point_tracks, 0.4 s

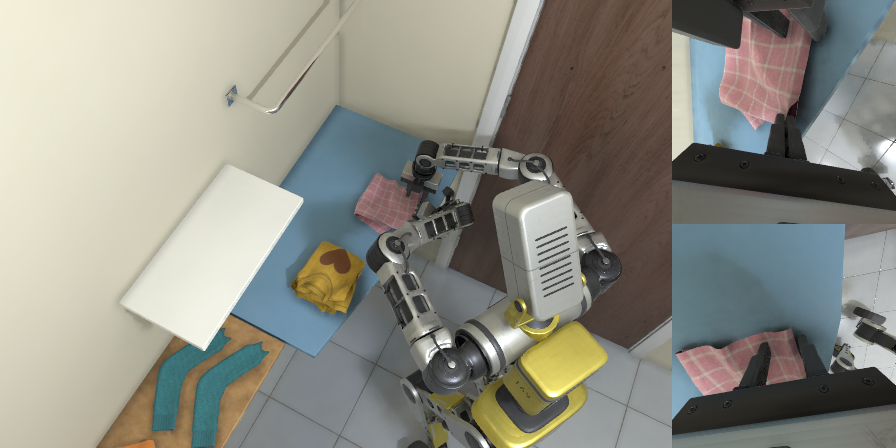R 247 -88 1836, -4 51 86, 91 38 -19, 39. L 222 2 1767, -53 12 84, 72 60 36, 2. Base. Camera 1554, 0 -50 -86
0: (421.8, 171.7, 1.733)
1: (406.6, 190.9, 1.842)
2: (424.6, 198.0, 1.831)
10: (437.7, 218.5, 1.667)
11: (412.8, 226.0, 1.771)
12: (407.8, 221.6, 1.763)
base: (0.000, 0.000, 0.000)

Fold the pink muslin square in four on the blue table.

0: (420.4, 171.6, 1.737)
1: (405.8, 191.1, 1.845)
2: (423.8, 198.1, 1.833)
10: (437.6, 218.5, 1.667)
11: (412.5, 225.8, 1.771)
12: (408.0, 221.8, 1.764)
